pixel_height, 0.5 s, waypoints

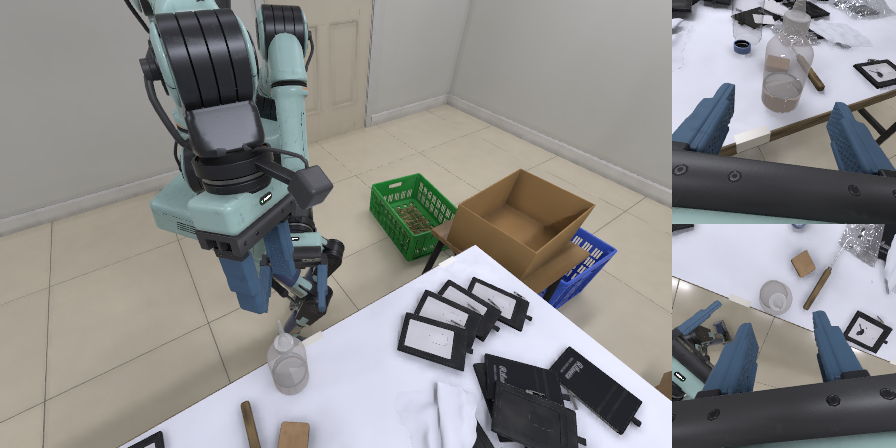R -76 293 218, 11 97 -22, -40 -16 -90, 52. L -71 458 298, 2 29 -96, -100 1 -2, 85. Camera 535, 0 68 73, 100 0 0

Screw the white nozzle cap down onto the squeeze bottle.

R264271253493500496500 L292295083500500500500
